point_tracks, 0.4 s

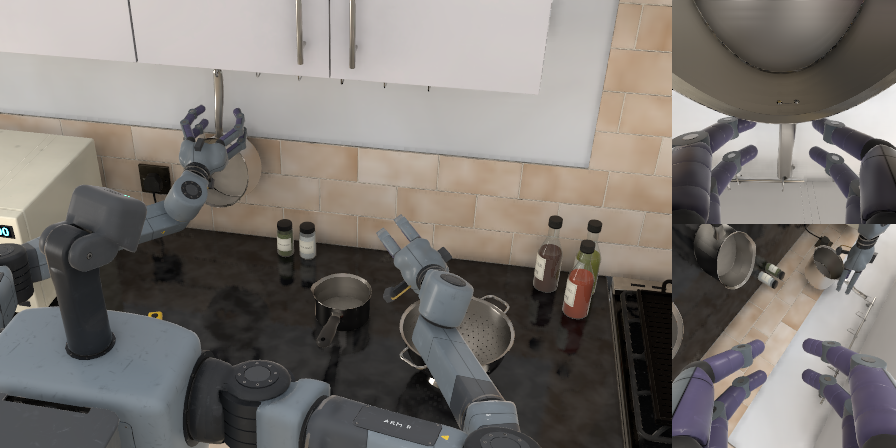R 137 39 1715, -22 -35 91, -57 -72 -41, 47, tips 22 -33 176, 22 33 176, -22 33 176, -22 -33 176. L -281 -254 2028, 19 -74 64, -98 -11 17, 69, tips 22 44 176, 22 -44 176, -22 -45 176, -22 44 176. Camera 1274, 0 -84 -55
0: (420.2, 264.9, 1.605)
1: (410.7, 253.4, 1.728)
2: (393.2, 230.2, 1.701)
3: (0.022, -0.033, 0.176)
4: (0.022, 0.033, 0.176)
5: (-0.022, 0.033, 0.176)
6: (-0.022, -0.033, 0.176)
10: (204.4, 152.5, 1.952)
11: (201.4, 116.7, 2.036)
12: (236.6, 119.9, 2.021)
13: (0.022, 0.044, 0.176)
14: (0.022, -0.044, 0.176)
15: (-0.022, -0.045, 0.176)
16: (-0.022, 0.044, 0.176)

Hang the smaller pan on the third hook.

0: (420.3, 264.8, 1.605)
1: (410.9, 253.5, 1.729)
2: (393.2, 230.0, 1.701)
4: (0.022, 0.034, 0.176)
6: (-0.022, -0.034, 0.176)
10: (204.6, 152.5, 1.951)
11: (201.6, 116.5, 2.035)
12: (237.0, 119.7, 2.020)
15: (-0.022, -0.044, 0.176)
